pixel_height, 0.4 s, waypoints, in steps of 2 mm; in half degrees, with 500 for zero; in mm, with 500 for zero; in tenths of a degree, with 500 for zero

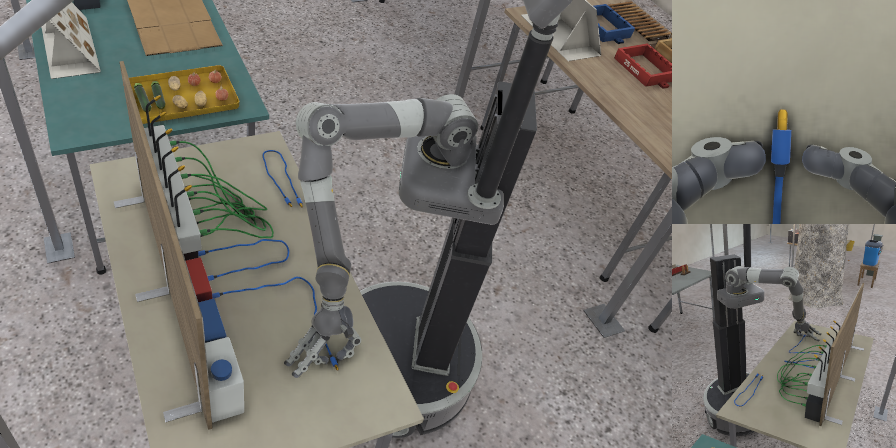R 140 1644 1001, 7 90 -43, -92 -11 -38, 27, tips 0 -26 158, 30 122 160, 0 24 160, -30 121 161. Base. Camera 2454, 7 73 68, 100 -9 0

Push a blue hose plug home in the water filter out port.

R332361401500500500492t500504500i500503497m500495500r500504496 B500500500
